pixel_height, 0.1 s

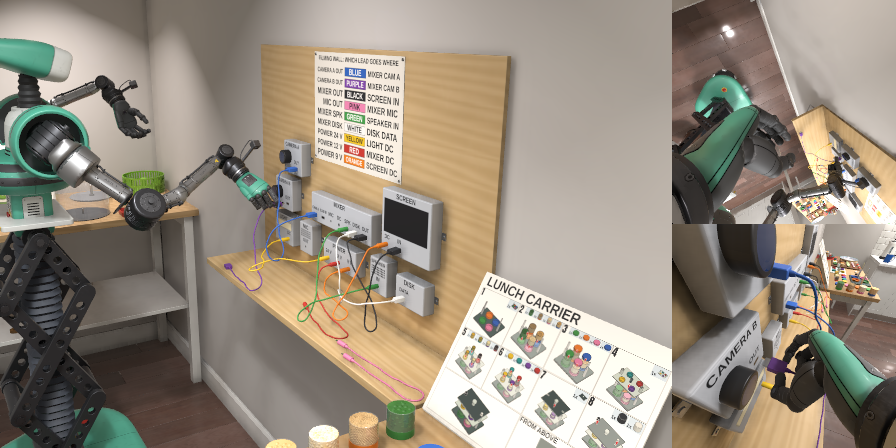R -185 528 2012, 47 85 25, 52 -4 -85, 8, tips 20 30 107, 20 61 109, 7 45 62, -10 44 56, -22 42 51. L -665 329 2380, 78 21 -59, 5 -96 -27, 20, tips 15 -29 124, 21 -64 125, 4 -65 125, -12 -65 122, -28 -67 109. Base. Camera 737, 0 28 96, 100 -1 0

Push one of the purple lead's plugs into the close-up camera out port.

R275207209495494504492t500511494i501488493m500500500r500500499l500500500 L145125408500500500501t500500500i500500500m500500500r500500500l500500500
